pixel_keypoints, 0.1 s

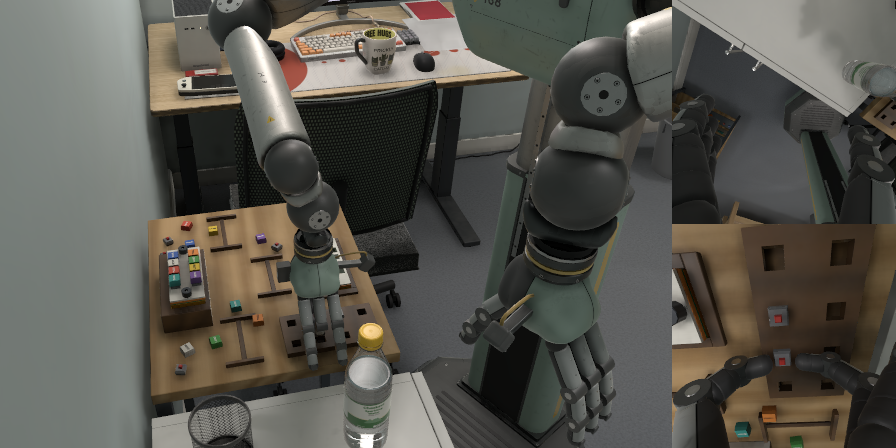R -36 160 1116, -1 80 61, 24 59 -77, 20, tips 0 -20 129, 23 103 129, 0 18 130, -23 101 130. L 196 152 688, -1 80 60, -65 -46 60, 126, tips 0 76 145, 23 -74 147, 0 -74 147, -23 -74 147. Camera 1629, 1 -80 -60

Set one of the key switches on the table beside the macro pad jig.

R477561502475631500480653503t500502500i500500500m500500501r500502499 L712591500
